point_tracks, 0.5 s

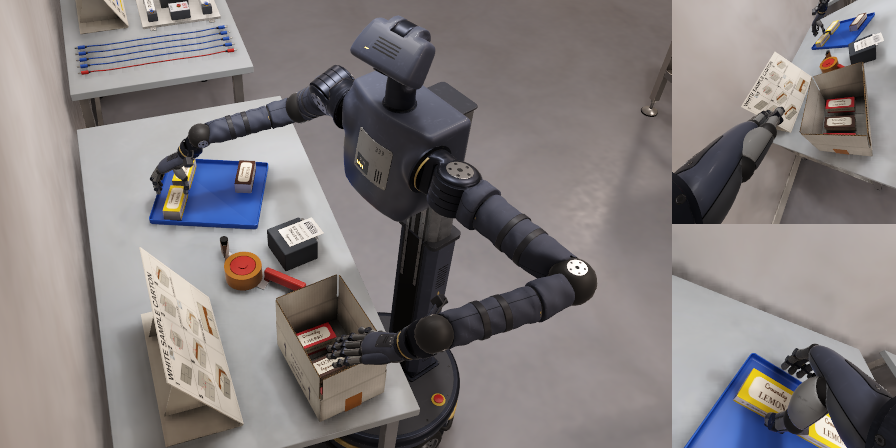R -509 -106 2284, -2 77 64, -100 -5 2, 68, tips 15 5 124, 21 88 125, 4 88 125, -13 89 121, -28 90 109. L 89 300 1542, -2 70 72, 92 30 -27, 30, tips 55 -104 74, 27 -144 97, 4 -153 102, -17 -144 98, -40 -122 85. Base. Camera 1648, 2 -70 -71
0: (166.4, 157.1, 2.207)
1: (185.2, 189.7, 2.283)
2: (157.1, 188.4, 2.284)
3: (0.015, 0.005, 0.124)
4: (0.021, 0.088, 0.125)
5: (0.004, 0.088, 0.125)
6: (-0.013, 0.089, 0.121)
7: (-0.028, 0.090, 0.109)
10: (381.0, 331.8, 1.456)
11: (388.2, 369.9, 1.535)
12: (366.2, 361.5, 1.549)
13: (0.055, -0.104, 0.074)
14: (0.027, -0.144, 0.097)
15: (0.004, -0.153, 0.102)
16: (-0.017, -0.144, 0.098)
17: (-0.040, -0.122, 0.085)
base: (0.000, 0.000, 0.000)

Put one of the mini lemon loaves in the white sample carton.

0: (168.8, 167.8, 2.238)
1: (187.2, 199.6, 2.313)
2: (159.5, 198.2, 2.315)
4: (0.021, 0.089, 0.125)
10: (381.0, 331.9, 1.456)
11: (388.3, 369.9, 1.535)
12: (366.2, 361.6, 1.549)
13: (0.056, -0.105, 0.075)
15: (0.005, -0.153, 0.102)
17: (-0.040, -0.123, 0.085)
